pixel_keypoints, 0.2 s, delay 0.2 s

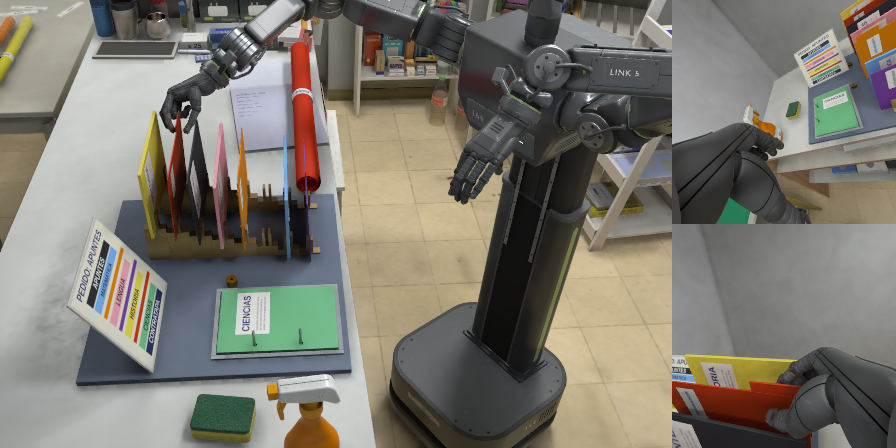R -309 -191 1380, -10 99 -11, -99 -10 -4, 15, tips 13 26 105, 20 53 106, 6 53 105, -8 34 55, -18 33 50. L 228 -70 1126, -1 75 66, 80 -39 45, 81, tips 13 10 103, 18 -89 104, 3 -90 105, -11 -90 102, -24 -88 86. Base. Camera 990, 1 -75 -66

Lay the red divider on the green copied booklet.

R351270501351358501337356501t500504500i500496500m499497501r500500500l500500499 L650339500661418500617451500 B500500500
